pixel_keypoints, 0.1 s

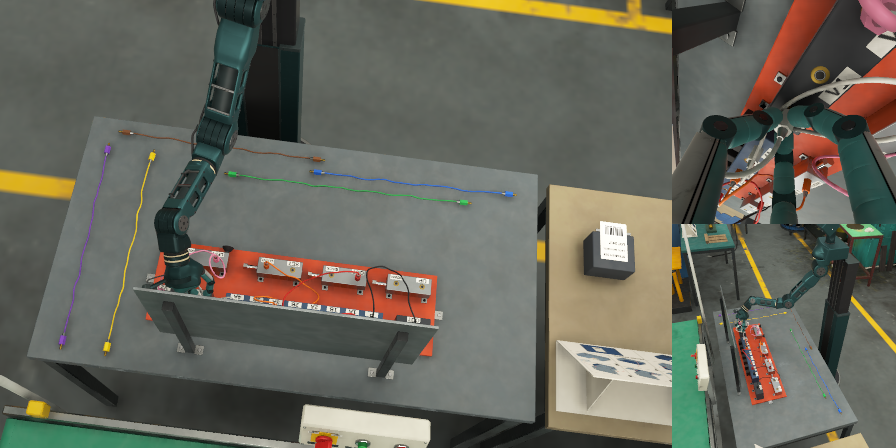R -347 184 1885, 20 56 81, 13 -83 54, 8, tips 0 -10 152, 11 6 152, -12 7 153. Base. Camera 1927, 6 -38 -92

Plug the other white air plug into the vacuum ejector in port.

R347574506362619504367598508t500526484i470483477m532482475 B500500500
